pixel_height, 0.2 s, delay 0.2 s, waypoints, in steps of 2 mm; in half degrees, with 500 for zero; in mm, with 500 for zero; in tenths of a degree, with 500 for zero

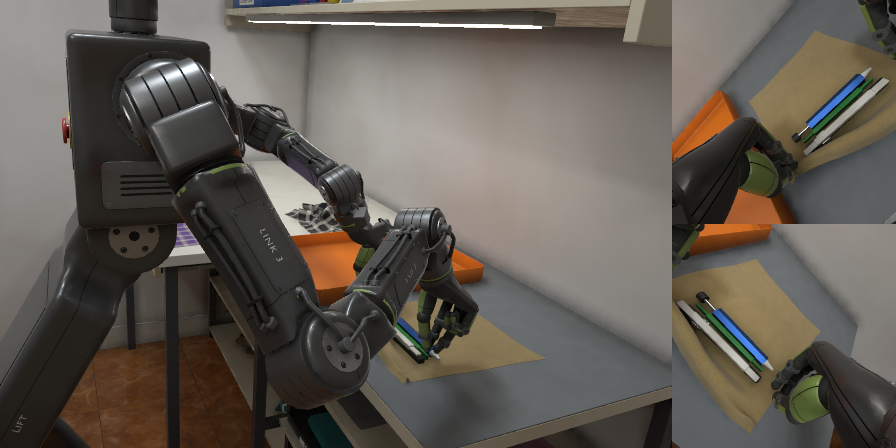R 194 463 843, -12 99 -11, 81 16 56, 0, tips 15 35 123, 24 50 125, 5 49 125, -10 42 59, -21 41 54. L 97 466 1043, -16 99 -4, -95 -17 -25, 0, tips 15 -39 122, 24 -44 123, 6 -42 123, -11 -43 56, -22 -42 51. Base. Camera 1318, 2 30 95, 100 -7 0

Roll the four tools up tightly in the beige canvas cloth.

R437340428498500503500t500503502i500502501m500501500r500499507l501498506 L371287428499500503500t503479491i495509495m498508495r501501501l501501501 B500500500
